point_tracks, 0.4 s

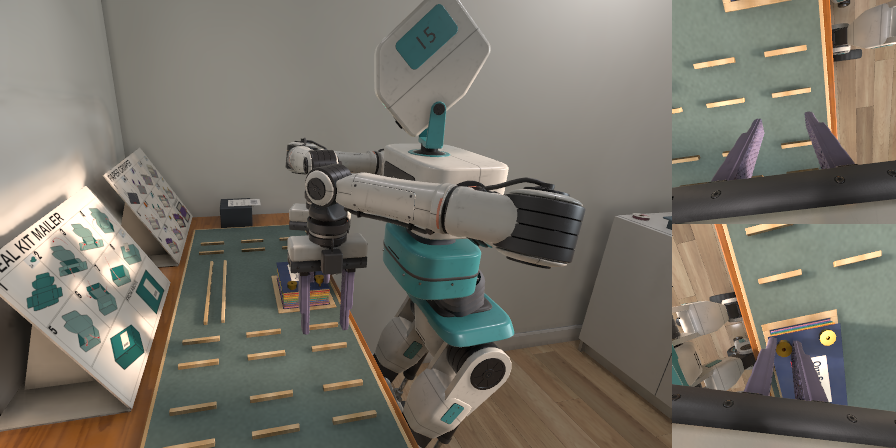R -38 120 900, -3 94 35, -99 -7 10, 22. L -20 180 709, -4 94 35, 97 -5 23, 60. Base. Camera 505, 3 -94 -35
0: (319.4, 226.4, 0.858)
1: (327.6, 275.8, 0.898)
2: (309.6, 274.3, 0.902)
10: (325.9, 262.6, 0.667)
11: (345.2, 319.9, 0.718)
12: (302.0, 324.5, 0.700)
base: (0.000, 0.000, 0.000)

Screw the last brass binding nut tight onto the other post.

0: (319.4, 228.3, 0.859)
1: (325.5, 277.4, 0.899)
2: (311.8, 276.3, 0.902)
10: (326.0, 262.6, 0.667)
11: (345.2, 319.9, 0.718)
12: (302.0, 324.5, 0.700)
